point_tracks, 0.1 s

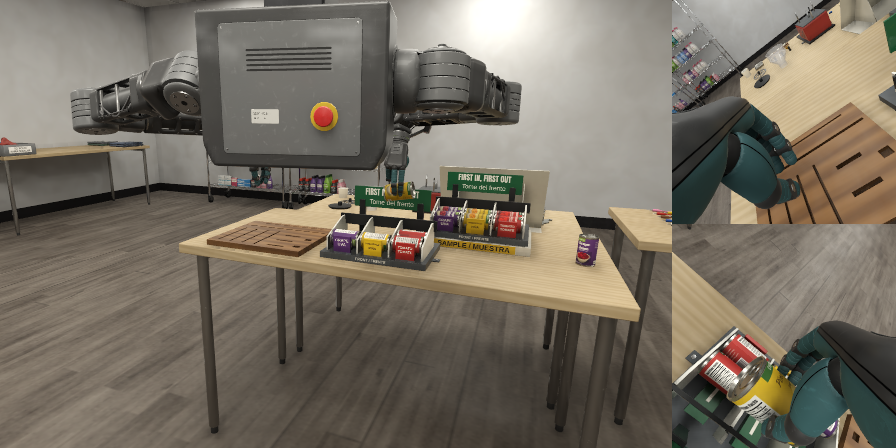R 194 -111 1369, 3 87 49, -28 48 -83, 45, tips 16 16 125, 24 76 125, 7 76 125, -10 43 56. L -245 -140 1446, 5 94 32, -40 32 -86, 16, tips 15 -31 125, 24 -62 126, 6 -62 126, -10 -40 66. Base. Camera 431, 0 -97 -24
0: (399.5, 149.5, 1.311)
1: (399.7, 182.6, 1.396)
2: (396.4, 191.1, 1.342)
3: (0.016, 0.016, 0.125)
4: (0.024, 0.076, 0.125)
5: (0.007, 0.076, 0.125)
6: (-0.010, 0.043, 0.056)
10: (255.5, 142.6, 1.407)
11: (256.5, 181.0, 1.430)
12: (262.5, 178.5, 1.461)
13: (0.015, -0.031, 0.125)
14: (0.024, -0.062, 0.126)
15: (0.006, -0.062, 0.126)
16: (-0.010, -0.040, 0.066)
base: (0.000, 0.000, 0.000)

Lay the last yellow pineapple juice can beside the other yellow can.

0: (391.6, 154.3, 1.321)
1: (387.9, 187.9, 1.400)
2: (383.4, 193.8, 1.359)
3: (0.021, 0.065, 0.105)
4: (0.021, 0.052, 0.119)
5: (0.005, 0.051, 0.115)
6: (-0.010, 0.042, 0.056)
10: (255.5, 142.6, 1.407)
11: (256.4, 181.0, 1.430)
12: (262.5, 178.4, 1.461)
16: (-0.010, -0.041, 0.066)
